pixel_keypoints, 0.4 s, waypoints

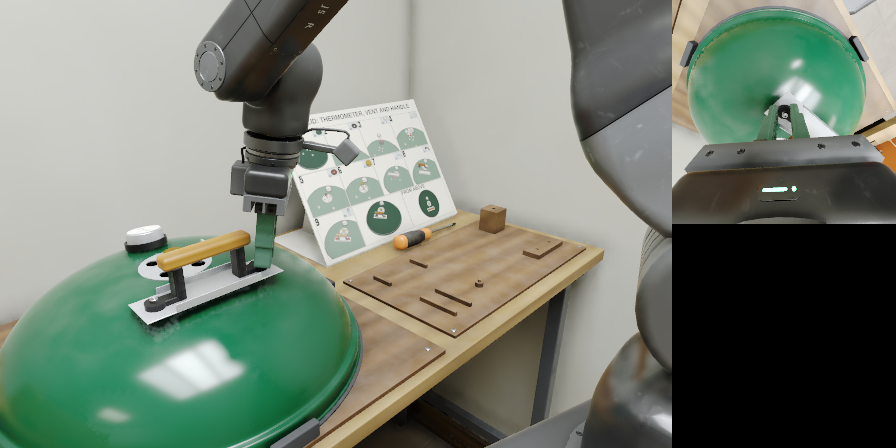R -91 37 617, -13 93 35, 1 36 -93, 17. Camera 410, -2 -93 -36

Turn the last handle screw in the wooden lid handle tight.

R431399531419533498435544521
